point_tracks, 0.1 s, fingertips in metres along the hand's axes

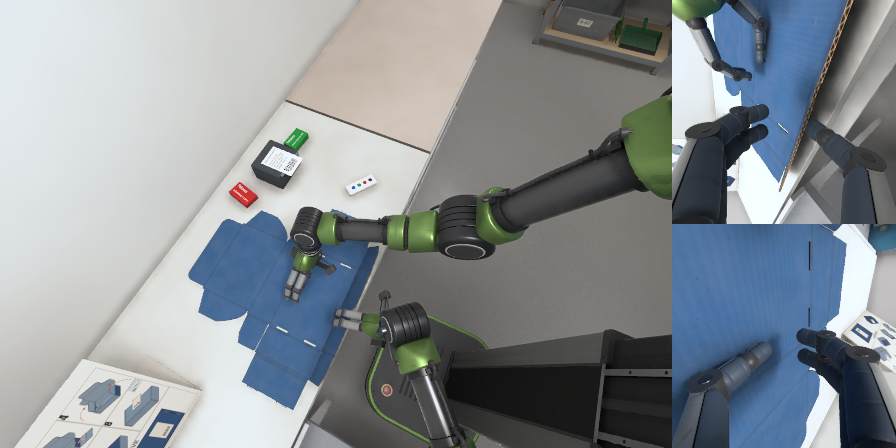R -111 194 876, -30 91 30, -29 21 -93, 26, tips 0 -22 145, 12 21 147, -12 21 147. L 21 249 796, -70 11 71, 66 47 58, 36, tips 0 29 146, 12 -23 147, -12 -23 147. Base. Camera 903, -4 -42 -91
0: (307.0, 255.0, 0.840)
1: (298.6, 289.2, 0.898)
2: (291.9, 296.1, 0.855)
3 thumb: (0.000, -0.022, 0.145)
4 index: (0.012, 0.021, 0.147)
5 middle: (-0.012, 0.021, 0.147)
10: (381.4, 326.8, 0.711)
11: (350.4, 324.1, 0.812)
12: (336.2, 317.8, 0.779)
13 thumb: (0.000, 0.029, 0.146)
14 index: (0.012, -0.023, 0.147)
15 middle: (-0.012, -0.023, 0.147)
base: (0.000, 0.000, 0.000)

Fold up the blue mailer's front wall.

0: (308.9, 256.5, 0.850)
1: (303.2, 288.0, 0.923)
2: (291.7, 299.9, 0.849)
3 thumb: (0.000, -0.055, 0.148)
10: (363.5, 320.4, 0.716)
11: (331.9, 320.1, 0.809)
12: (321.8, 316.7, 0.786)
13 thumb: (0.000, 0.020, 0.144)
14 index: (0.012, -0.024, 0.147)
15 middle: (-0.012, -0.024, 0.147)
